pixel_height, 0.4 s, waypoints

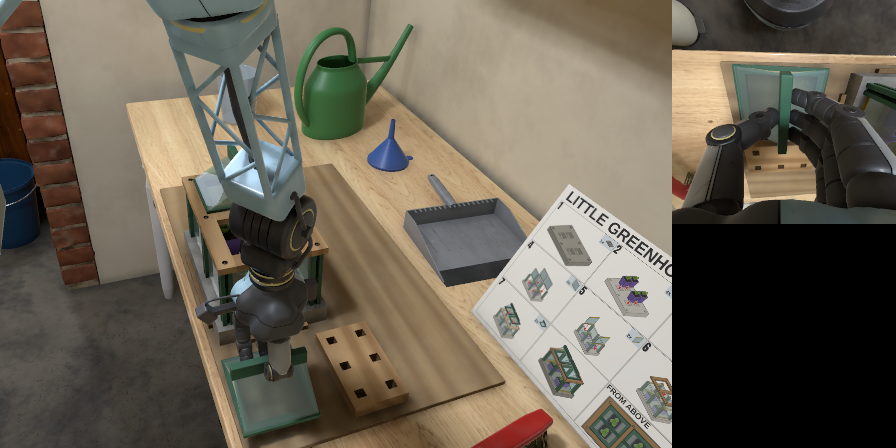R -56 690 616, -3 100 7, -36 -8 93, 8, tips 0 -17 176, 30 14 178, 0 14 178, -30 14 178. Base. Camera 787, 4 57 82, 100 -6 0

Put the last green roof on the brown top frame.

R267291223500553500492t500523488i500487495m500489496r500486495 B500500500
